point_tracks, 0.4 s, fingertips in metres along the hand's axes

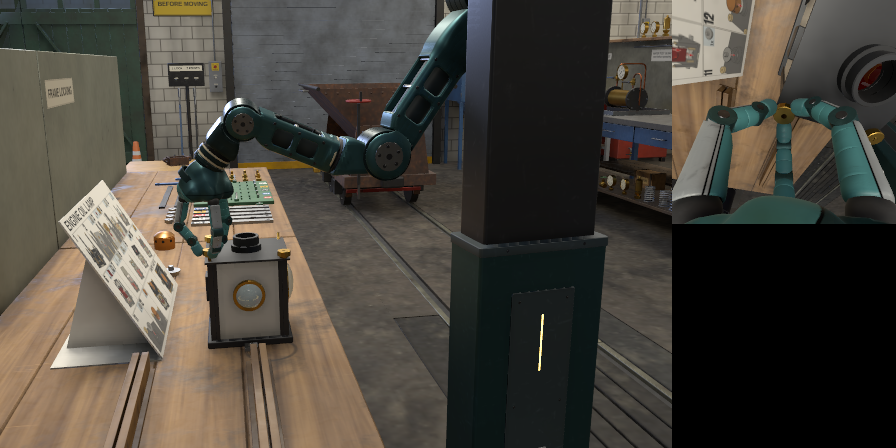R -231 44 1223, 1 97 23, 100 -1 -2, 19, tips 0 -18 152, 15 9 152, -16 9 152. Base. Camera 517, -1 -97 -23
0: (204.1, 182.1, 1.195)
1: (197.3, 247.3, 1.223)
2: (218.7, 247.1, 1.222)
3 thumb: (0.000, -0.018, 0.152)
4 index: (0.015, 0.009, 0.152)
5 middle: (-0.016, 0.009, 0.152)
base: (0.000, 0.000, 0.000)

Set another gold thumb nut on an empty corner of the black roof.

0: (204.1, 184.6, 1.196)
1: (201.6, 249.4, 1.225)
2: (214.3, 249.7, 1.222)
3 thumb: (0.000, -0.007, 0.148)
4 index: (0.002, 0.001, 0.145)
5 middle: (-0.003, 0.000, 0.145)
